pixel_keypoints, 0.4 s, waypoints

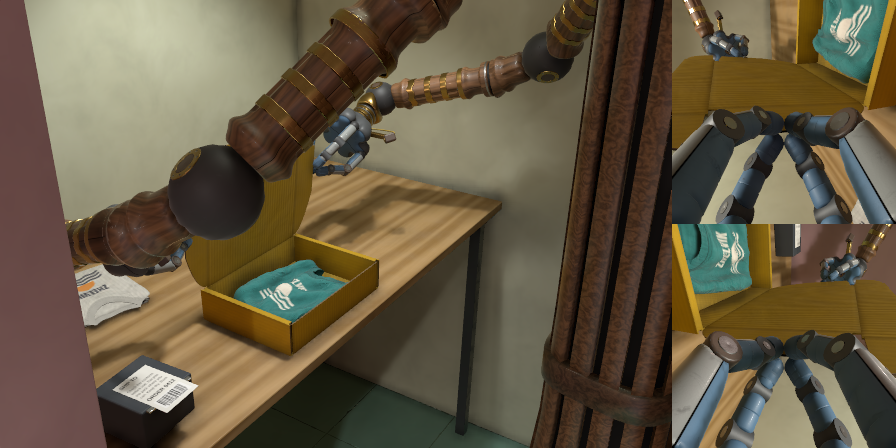R -43 -132 1672, -55 62 -56, -71 -70 -8, 10, tips 0 -14 179, 14 0 179, 0 15 180, -14 0 179. L -285 19 1361, 55 -7 83, 46 85 -24, 9, tips 0 14 179, 14 0 179, 0 -15 179, -14 0 179. Base. Camera 829, -1 -90 -43

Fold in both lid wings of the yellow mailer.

R507367499483418499474404499t500500501i500500500m500499499r500500501 L294521501348524502342504502i500500500m500500500r500500501 B500500500
